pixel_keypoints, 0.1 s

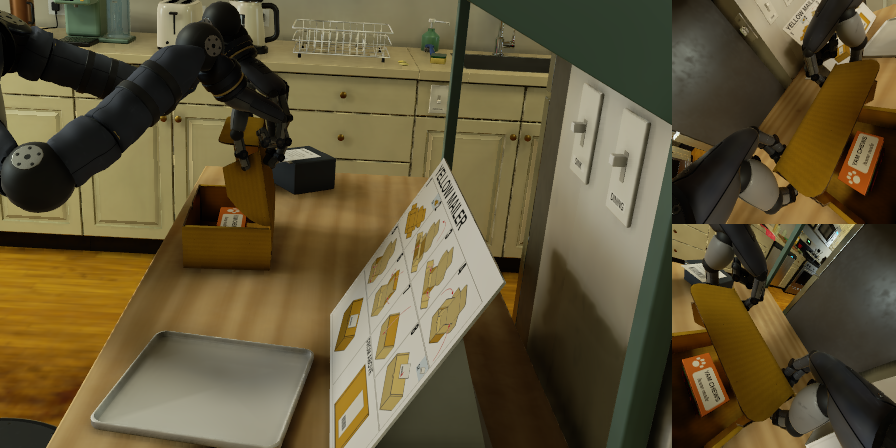R -131 -107 1308, -3 94 35, 84 -17 51, 30, tips 14 24 125, 24 69 125, 6 69 125, -10 40 66, -22 39 59. L -139 -178 1492, -4 93 36, -89 -20 41, 30, tips 14 -24 124, 24 -68 125, 6 -69 125, -10 -40 66, -21 -39 60. Base. Camera 1425, 5 -93 -35

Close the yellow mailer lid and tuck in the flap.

R394310502395419504419409500t501501499i500500500m500499500r500500500l500500500 L403277502405369502424369502t502497500i500500500m500501500r500500500l500500499 B500500500
